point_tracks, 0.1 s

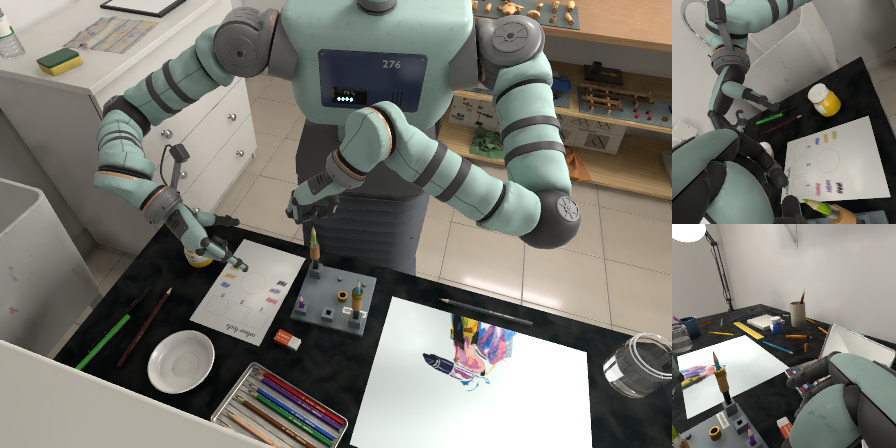R -161 33 680, 74 26 63, 28 73 -63, 61, tips 13 -11 103, 13 89 104, 5 36 62. L -39 -5 712, 0 65 76, 97 -20 17, 4, tips 15 -27 90, 15 -51 90, 5 -36 62. Base. Camera 1457, 0 -66 -75
0: (164.9, 224.3, 0.605)
1: (234.1, 225.0, 0.706)
2: (240.6, 262.2, 0.655)
3: (0.013, -0.011, 0.103)
4: (0.013, 0.089, 0.104)
5: (0.005, 0.036, 0.062)
10: (309.0, 167.5, 0.621)
11: (318.9, 218.7, 0.714)
12: (305.3, 221.4, 0.710)
13: (0.015, -0.027, 0.090)
14: (0.015, -0.051, 0.090)
15: (0.005, -0.036, 0.062)
base: (0.000, 0.000, 0.000)

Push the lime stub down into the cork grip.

0: (165.0, 224.3, 0.605)
1: (234.1, 225.0, 0.706)
2: (240.6, 262.3, 0.655)
5: (0.005, 0.037, 0.061)
10: (309.5, 176.2, 0.635)
11: (319.7, 225.3, 0.728)
12: (305.3, 228.2, 0.723)
13: (0.015, -0.026, 0.091)
14: (0.015, -0.053, 0.092)
15: (0.005, -0.037, 0.063)
